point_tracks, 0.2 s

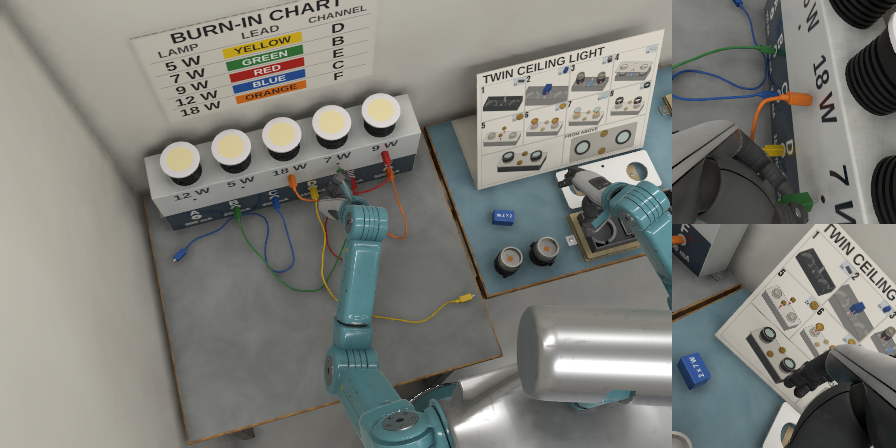R 500 -36 1392, 3 43 90, -27 -87 42, 96, tips 15 -12 123, 21 106 124, 4 106 125. L 12 -98 1428, 20 -68 70, 68 -42 -60, 0, tips 16 -38 124, 16 -62 125, 6 -45 63. Base. Camera 1445, -1 -36 -93
0: (593.4, 177.5, 1.283)
1: (586.6, 229.9, 1.368)
2: (563.4, 182.1, 1.416)
3: (0.015, -0.012, 0.123)
4: (0.021, 0.106, 0.124)
5: (0.004, 0.106, 0.125)
10: (329.3, 215.0, 1.344)
11: (344.0, 175.0, 1.422)
12: (337.5, 179.4, 1.435)
13: (0.016, -0.038, 0.124)
14: (0.016, -0.062, 0.125)
15: (0.006, -0.045, 0.063)
base: (0.000, 0.000, 0.000)

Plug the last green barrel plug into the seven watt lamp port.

0: (593.4, 177.6, 1.284)
1: (586.6, 229.9, 1.368)
2: (563.4, 182.1, 1.416)
10: (328.7, 212.7, 1.346)
11: (343.5, 172.9, 1.424)
12: (337.1, 177.3, 1.436)
13: (0.018, -0.050, 0.120)
14: (0.018, -0.051, 0.122)
